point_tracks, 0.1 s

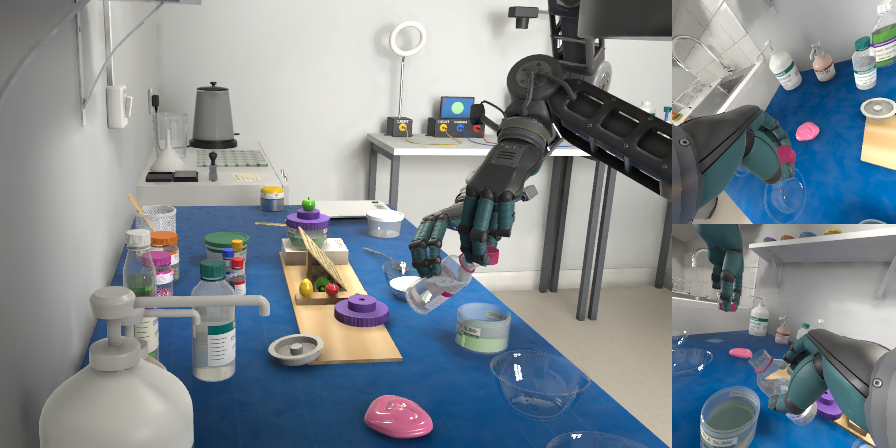R 171 75 1063, -14 92 -36, -78 -33 -53, 44, tips 16 16 124, 22 75 126, 4 74 125, -12 71 122. L 188 32 875, -3 97 25, 55 -19 81, 25, tips 15 -30 124, 24 -68 125, 6 -71 125, -10 -43 56. Base. Camera 433, 3 -97 -25
0: (452.6, 201.1, 1.107)
1: (460.5, 278.0, 1.080)
2: (431.7, 265.9, 1.046)
3: (0.016, 0.016, 0.124)
4: (0.022, 0.075, 0.126)
5: (0.004, 0.074, 0.125)
6: (-0.012, 0.071, 0.122)
10: (491.9, 154.5, 0.845)
11: (489.8, 244.6, 0.893)
12: (476.5, 252.5, 0.857)
13: (0.015, -0.030, 0.124)
14: (0.024, -0.068, 0.125)
15: (0.006, -0.071, 0.125)
16: (-0.010, -0.043, 0.056)
base: (0.000, 0.000, 0.000)

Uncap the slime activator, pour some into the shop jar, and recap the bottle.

0: (427.3, 203.9, 1.107)
1: (442.4, 276.1, 1.061)
2: (417.2, 268.3, 1.039)
3: (0.018, 0.054, 0.113)
4: (0.021, 0.053, 0.120)
5: (0.004, 0.063, 0.122)
6: (-0.011, 0.067, 0.120)
10: (491.3, 154.3, 0.845)
11: (487.1, 245.7, 0.887)
12: (478.2, 251.0, 0.863)
13: (0.016, -0.045, 0.119)
14: (0.022, -0.060, 0.123)
15: (0.006, -0.064, 0.123)
16: (-0.010, -0.042, 0.057)
